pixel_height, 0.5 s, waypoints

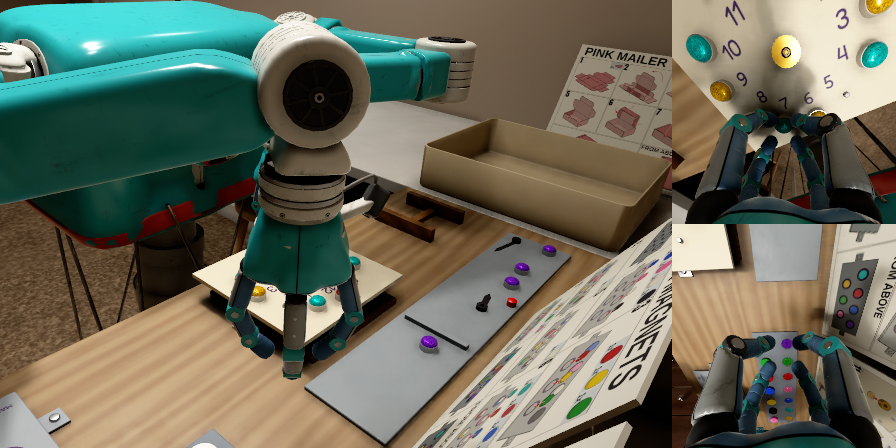R -17 285 336, -2 100 0, 4 0 -100, 31, tips 0 -22 123, 22 0 123, 0 22 123, -22 0 123. L -51 357 665, 1 100 1, -40 1 -92, 25, tips 0 19 123, 20 0 123, 0 -20 123, -20 0 124. Base. Camera 419, 3 46 89, 100 -6 0

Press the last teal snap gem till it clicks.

R293344134500500500501t500500500i500500500m500500500r500500500 L284236054500500500480t500492498i491500498m500509498r511500498 B500500500
